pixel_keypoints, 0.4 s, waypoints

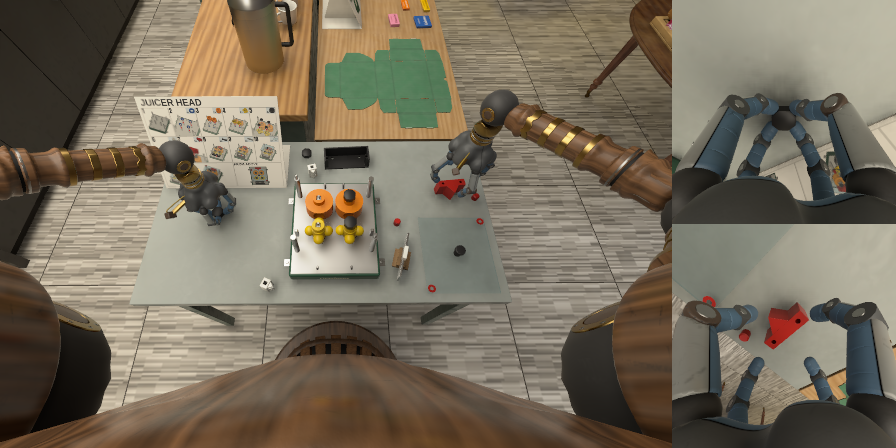R 389 -153 971, 0 44 90, -10 -89 43, 104, tips 0 -62 179, 61 0 179, 0 62 179, -62 0 179. L -392 -41 994, 1 44 90, -99 15 -7, 30, tips 0 25 178, 25 0 178, 0 -25 177, -25 0 178. Base. Head 0 64. Camera 897, 0 -44 -90

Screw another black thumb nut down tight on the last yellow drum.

R633392500624450502613407498t500501500i501500500m500500500r500500500 L362441457372473463383471462t500489495i483500491m500515492r517500491 B500500500
